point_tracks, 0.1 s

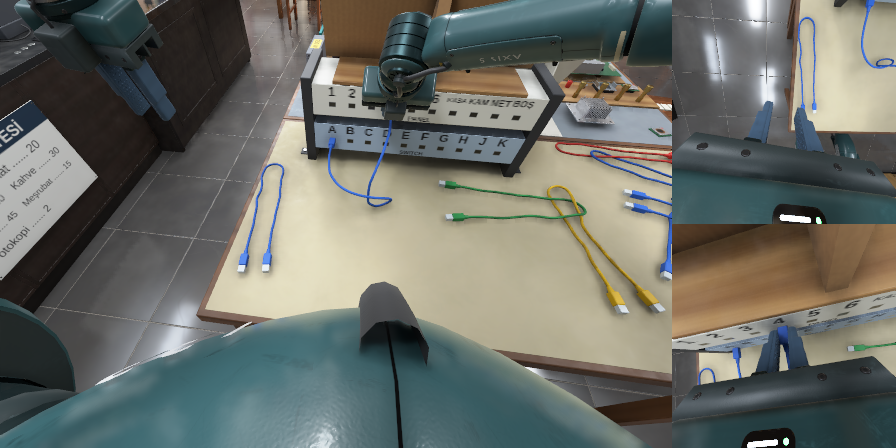R 109 -222 564, 9 -3 100, 99 11 -9, 13. L -241 -154 378, 6 47 88, 95 25 -19, 31. Base. Head 8 52. Camera 466, 0 -62 -79
0: (398.3, 81.1, 0.445)
1: (382.2, 108.4, 0.566)
2: (399.2, 109.7, 0.563)
10: (71.1, -1.1, 0.272)
11: (166.5, 108.1, 0.373)
12: (134.1, 101.5, 0.383)
base: (0.000, 0.000, 0.000)
head: (0.140, 0.908)

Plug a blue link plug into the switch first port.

0: (398.4, 80.2, 0.444)
1: (379.7, 107.6, 0.566)
2: (401.9, 109.2, 0.562)
10: (71.4, -0.9, 0.272)
11: (166.7, 108.2, 0.373)
12: (134.3, 101.5, 0.383)
